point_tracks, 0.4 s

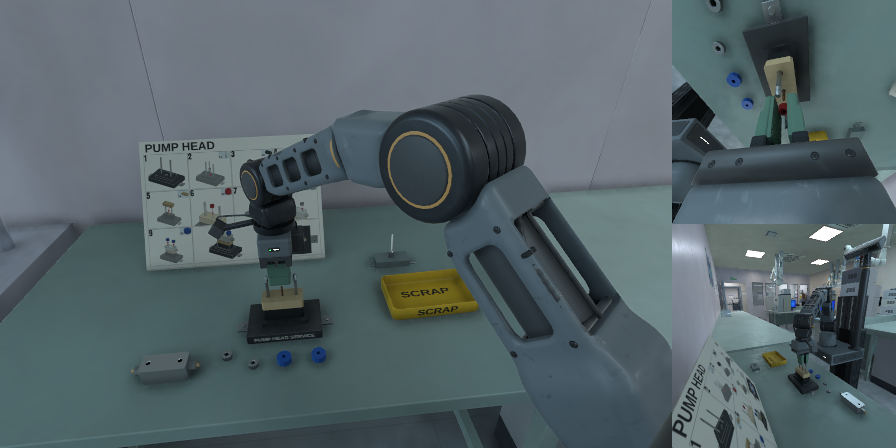R -102 93 703, 2 87 49, -10 -49 87, 11. Base. Camera 544, -2 -87 -49
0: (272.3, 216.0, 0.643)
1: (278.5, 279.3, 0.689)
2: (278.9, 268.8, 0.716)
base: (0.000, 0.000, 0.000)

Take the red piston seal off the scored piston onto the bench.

0: (302.5, 215.8, 0.613)
1: (306.7, 279.9, 0.664)
2: (306.3, 272.9, 0.681)
base: (0.000, 0.000, -0.001)
